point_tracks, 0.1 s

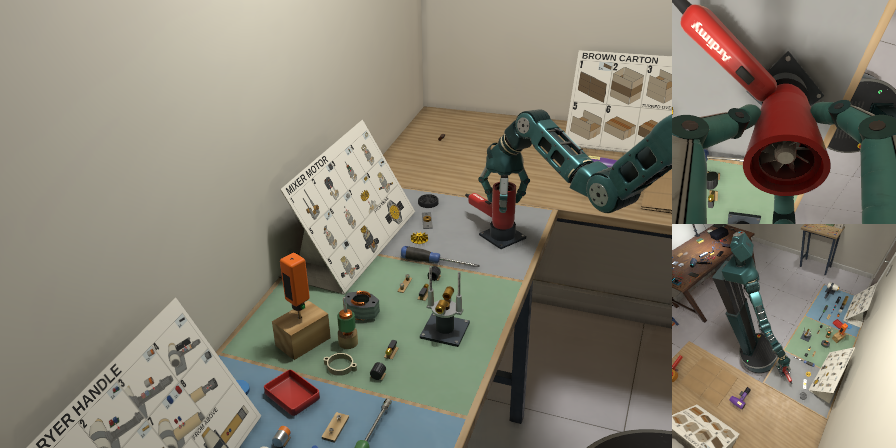R 431 -61 2011, 7 85 52, 75 29 -59, 53, tips 0 -33 152, 32 18 152, -30 17 152. Base. Camera 1134, -8 -85 -52
0: (504.1, 157.7, 1.949)
1: (489.9, 195.6, 2.032)
2: (514.7, 203.5, 1.989)
3: (0.000, -0.033, 0.152)
4: (0.032, 0.018, 0.152)
5: (-0.030, 0.017, 0.152)
base: (0.000, 0.000, 0.000)

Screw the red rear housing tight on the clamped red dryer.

0: (504.1, 158.0, 1.948)
1: (493.0, 196.1, 2.029)
2: (511.6, 203.2, 1.992)
3: (0.000, -0.022, 0.149)
4: (0.015, 0.008, 0.146)
5: (-0.014, 0.009, 0.146)
